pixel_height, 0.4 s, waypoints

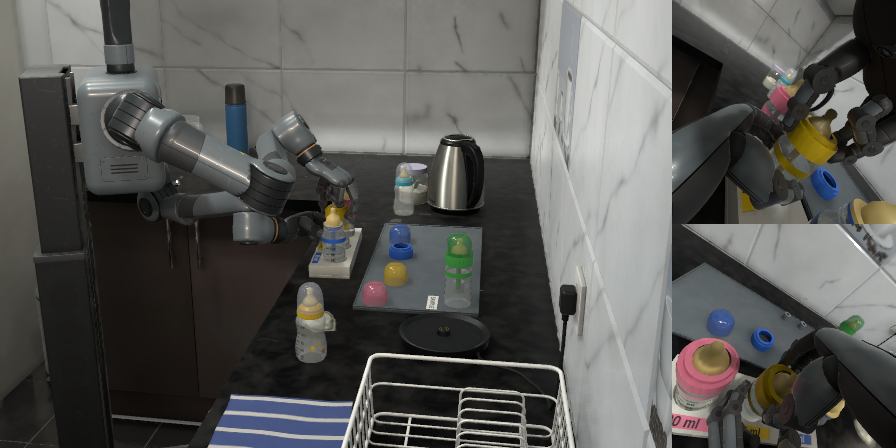R -1 607 1913, 3 100 1, 91 -2 -41, 48, tips 18 10 124, 26 76 125, 6 74 125, -14 43 56. L -5 662 1918, 95 26 -15, -16 0 -99, 48, tips 17 -12 123, 26 -76 124, 6 -77 124, -14 -43 57. Base. Camera 727, 0 32 95, 100 1 0

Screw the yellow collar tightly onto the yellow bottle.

R337209121500500500485t504544487i498475493m500477492r500500500 L337231065500500500485t504456486i498522495m500521493r500501500 B500500500
